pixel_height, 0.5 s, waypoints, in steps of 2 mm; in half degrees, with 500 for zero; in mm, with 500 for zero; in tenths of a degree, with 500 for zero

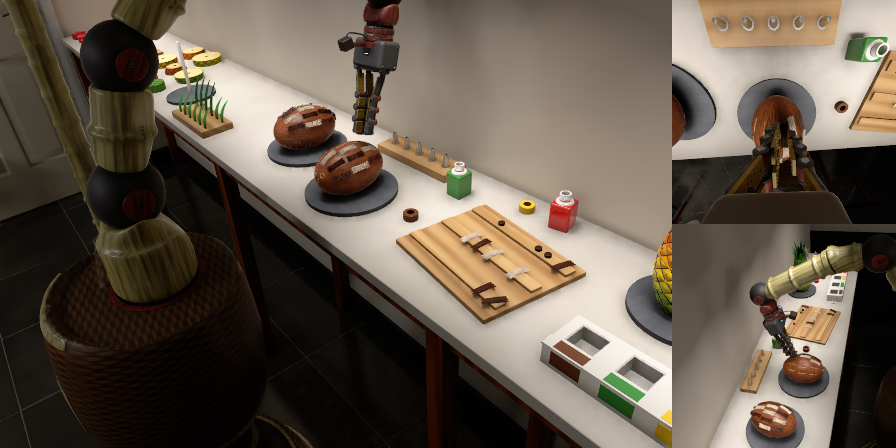R 12 507 1137, -22 95 -23, 59 -5 -80, 11. Base. Camera 1510, -6 55 83, 99 11 0

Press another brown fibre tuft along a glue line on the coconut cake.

R361127496501500501498 B500500500
